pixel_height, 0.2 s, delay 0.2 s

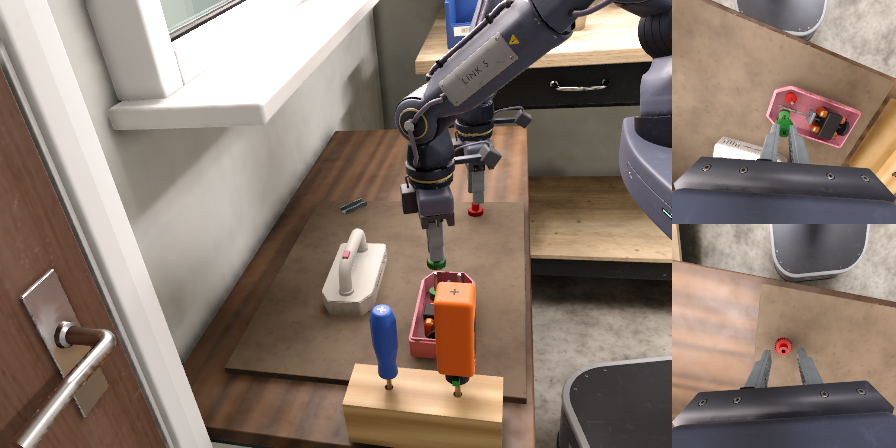R 200 563 1012, 0 100 0, 0 0 -100, 36. L 86 512 754, 1 100 0, 0 0 -100, 13. Camera 625, -7 51 86, 99 14 0

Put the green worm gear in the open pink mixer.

R475191062 L433254104500500501487
